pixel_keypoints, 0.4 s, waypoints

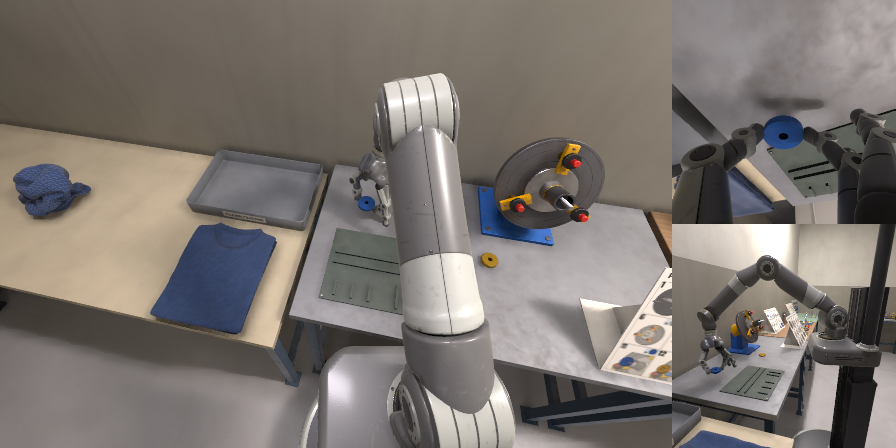R 103 -75 996, -15 68 72, 76 55 -36, 49, tips 0 -38 176, 30 95 176, 0 34 178, -30 95 176. Base. Head 0 54. Camera 1694, 0 -59 -81

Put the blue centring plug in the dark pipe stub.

R571428421551459438564476445t500512497i500500500m500482495r500500500 B500500500
